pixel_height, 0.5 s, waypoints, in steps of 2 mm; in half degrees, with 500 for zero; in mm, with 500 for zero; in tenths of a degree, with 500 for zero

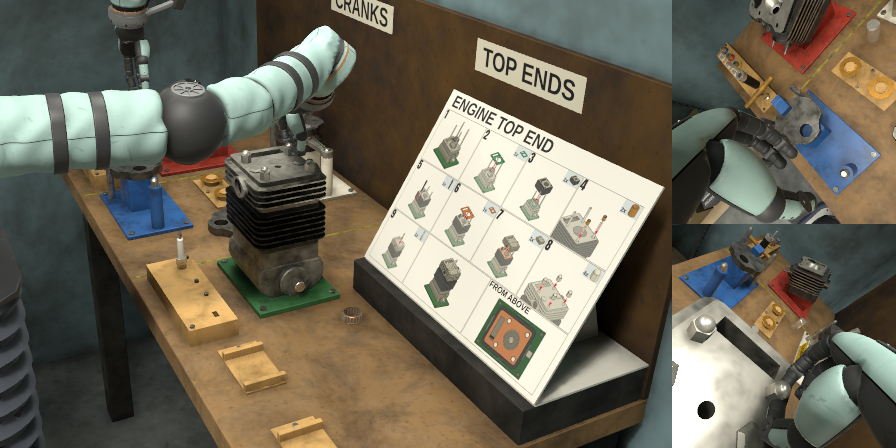R -60 485 1246, 0 100 0, -39 0 92, 5, tips 14 27 91, 15 52 92, 6 37 63. L -328 430 1403, 19 91 -38, 42 -42 -80, 32, tips 13 -16 105, 20 -61 105, 5 -62 105. Base. Camera 1477, 1 44 90, 100 -2 0

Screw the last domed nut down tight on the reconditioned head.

R291153496500555499495t501507496i501490496m500500497 L141087523500500500501t500500500i500500500m500500500 B500500500
